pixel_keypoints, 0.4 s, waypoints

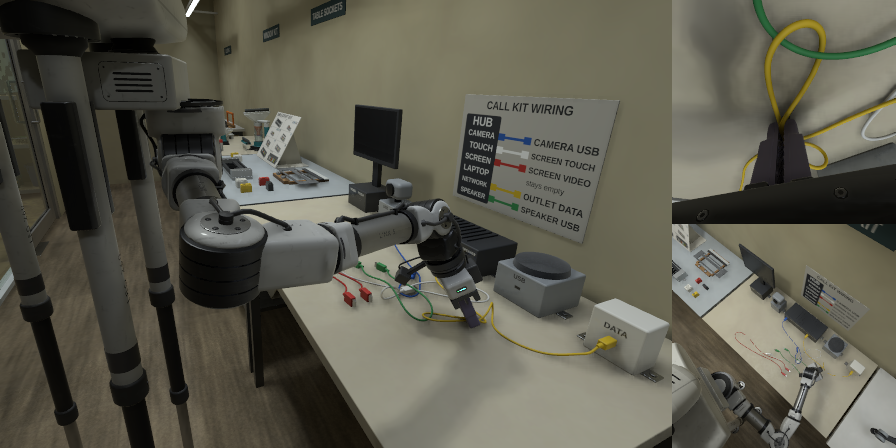R 256 179 720, 45 84 32, -1 -35 94, 3. Base. Camera 425, 2 -94 -34

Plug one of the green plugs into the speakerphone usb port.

R611564500638650486629630513 B500500500
